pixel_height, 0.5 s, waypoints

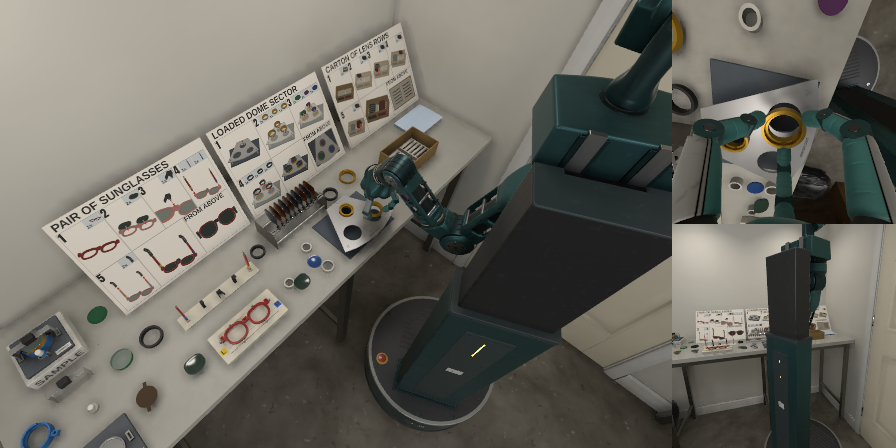R 134 892 685, 0 100 0, 47 0 -88, 47, tips 0 -33 152, 28 16 152, -27 15 152. Base. Camera 965, 2 82 57, 100 -2 0

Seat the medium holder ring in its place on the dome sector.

R373208065500500500485t500515495i480489492m518489492 B500500500
